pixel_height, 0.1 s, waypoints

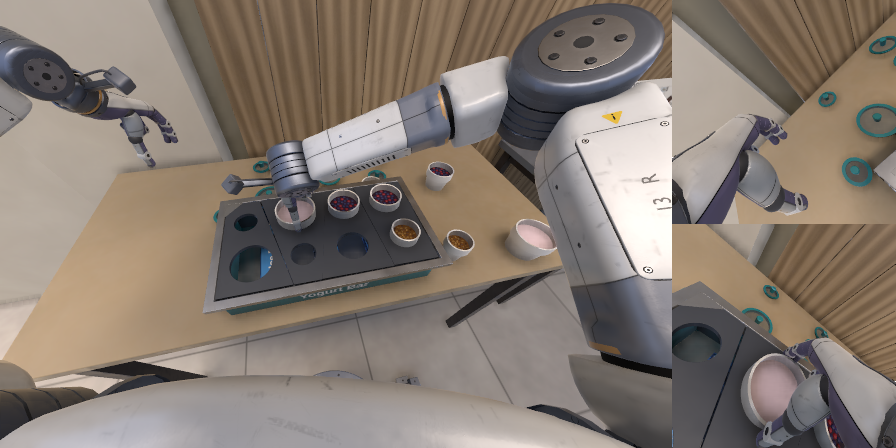R -101 413 380, 0 100 0, -21 0 98, 96, tips 15 -13 123, 24 106 124, 6 106 125, -10 41 65, -21 39 59. L -408 297 461, 0 100 0, 0 0 -100, 80, tips 15 1 124, 23 -94 125, 6 -94 126, -10 -40 66, -21 -40 59. Base. Camera 534, 0 78 62, 100 0 0

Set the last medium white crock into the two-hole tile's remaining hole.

R294200146500500500500t500504502i500496501m500496500r500500500l500500499 L160148237500500500499t500500500i500500500m500501500r500500500l500500500 B500500500
